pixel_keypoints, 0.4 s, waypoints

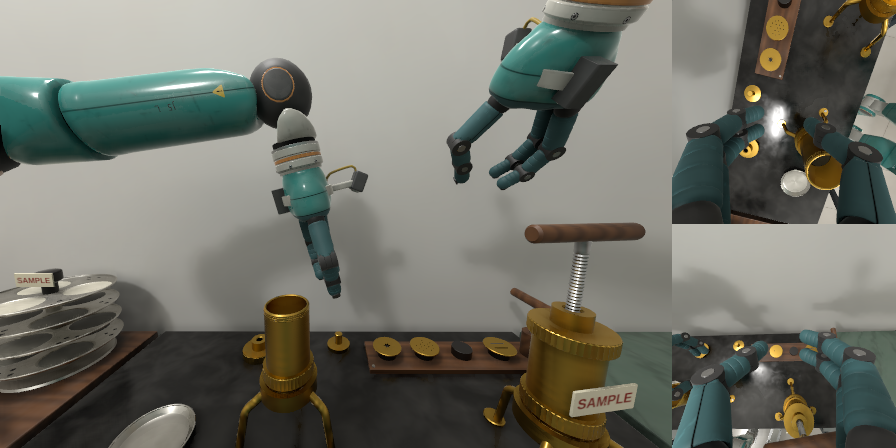R 192 -66 290, 0 62 79, 100 -1 1, 35, tips 0 -26 145, 12 25 147, -12 25 147. L -9 72 314, 24 95 22, 19 18 -97, 43, tips 0 31 145, 12 -30 146, -12 -30 147. Camera 291, 0 -99 -14

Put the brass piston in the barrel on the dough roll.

R717259499627422499665422499t500499500i500500500m500500500 L498516716493635705511608655t500500500i500500500m500500500
